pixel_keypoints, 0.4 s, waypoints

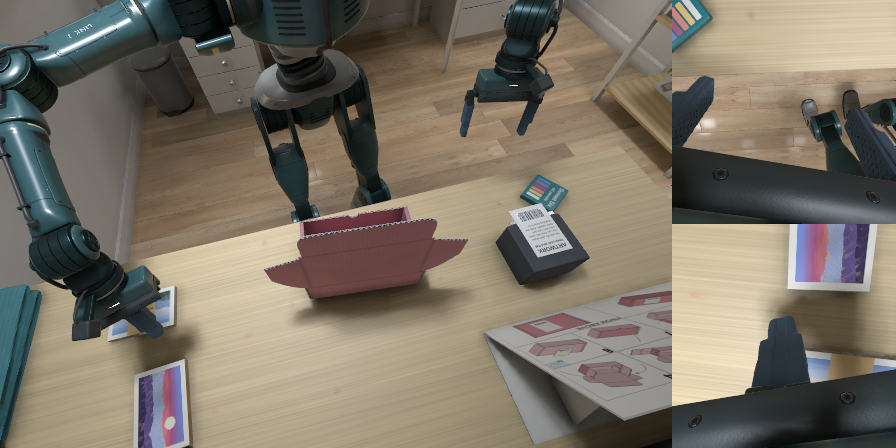R -327 190 588, 24 73 64, -85 47 -22, 0. L 336 -203 700, 6 67 74, -100 1 7, 110. Base. Camera 697, -7 -50 -86

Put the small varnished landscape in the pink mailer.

R274631502336674508298701495 L673273501624359501686356500 B500500500
